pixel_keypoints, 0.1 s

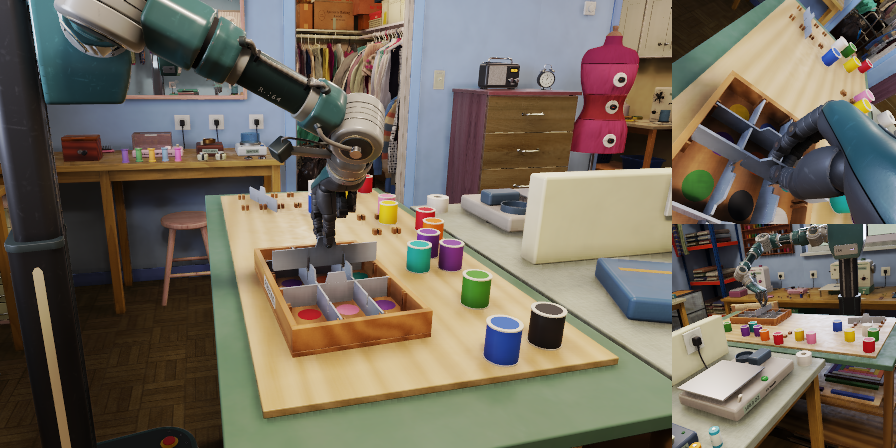R -15 22 833, -1 94 35, -27 -34 90, 0, tips 15 41 125, 24 54 125, 6 55 125, -10 43 56, -22 42 51. Base. Camera 369, 1 -96 -29

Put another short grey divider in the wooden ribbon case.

R490418502492527502489521502t501511497i499494498m500495498r500500500l500500500 B500500500
